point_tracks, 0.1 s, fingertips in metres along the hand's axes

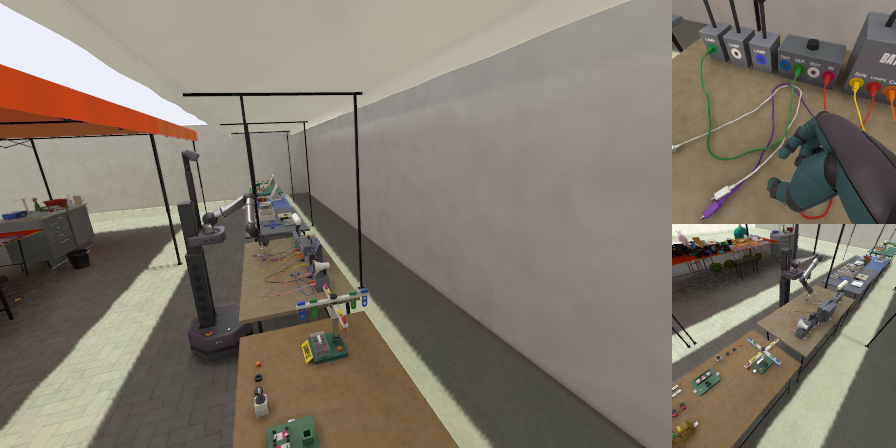R -600 172 2314, -26 70 67, 94 3 34, 14, tips 15 26 124, 15 67 125, 6 43 74, -10 40 66, -22 39 60. Base. Camera 882, -5 -96 -27
0: (263.8, 234.1, 2.235)
1: (260.2, 243.8, 2.308)
2: (264.5, 243.8, 2.320)
3 thumb: (0.015, 0.026, 0.124)
4 index: (0.015, 0.067, 0.125)
5 middle: (0.006, 0.043, 0.074)
6 ring: (-0.010, 0.040, 0.066)
7 little: (-0.022, 0.039, 0.060)
base: (0.000, 0.000, 0.000)

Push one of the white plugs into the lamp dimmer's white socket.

0: (264.7, 234.4, 2.250)
1: (260.1, 244.6, 2.315)
2: (264.2, 244.2, 2.332)
3 thumb: (0.014, 0.026, 0.124)
5 middle: (0.006, 0.044, 0.074)
7 little: (-0.021, 0.039, 0.060)
